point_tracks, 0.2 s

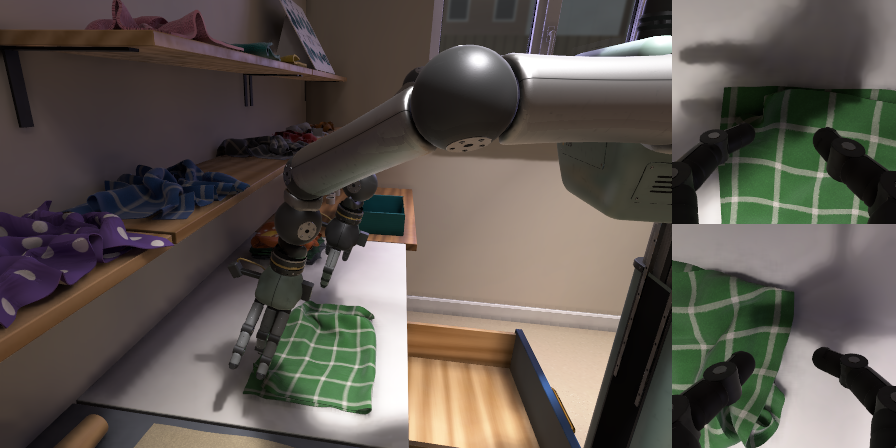R -19 120 932, -30 89 34, 18 -30 94, 40, tips 0 -30 145, 23 103 129, 0 28 146, -23 103 129. L -124 205 721, -27 90 35, 18 -31 94, 40, tips 0 30 145, 23 -102 129, 0 -28 147, -23 -103 129. Base. Camera 1268, 2 -95 -32
0: (342.6, 229.0, 0.891)
1: (324.3, 279.5, 0.904)
2: (329.2, 268.8, 0.960)
3: (0.000, -0.030, 0.145)
4: (0.023, 0.103, 0.129)
5: (0.000, 0.028, 0.146)
6: (-0.023, 0.103, 0.129)
10: (281.8, 279.7, 0.679)
11: (272.5, 326.4, 0.749)
12: (261.4, 345.3, 0.693)
13: (0.000, 0.030, 0.145)
14: (0.023, -0.102, 0.129)
15: (0.000, -0.028, 0.147)
16: (-0.023, -0.103, 0.129)
base: (0.000, 0.000, 0.000)

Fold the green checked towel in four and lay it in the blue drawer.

0: (347.0, 228.7, 0.888)
1: (326.6, 278.5, 0.902)
2: (334.9, 269.3, 0.956)
3: (0.000, -0.029, 0.145)
6: (-0.023, 0.102, 0.129)
10: (282.3, 277.9, 0.685)
11: (273.5, 325.0, 0.754)
12: (262.5, 343.5, 0.698)
15: (0.000, -0.028, 0.146)
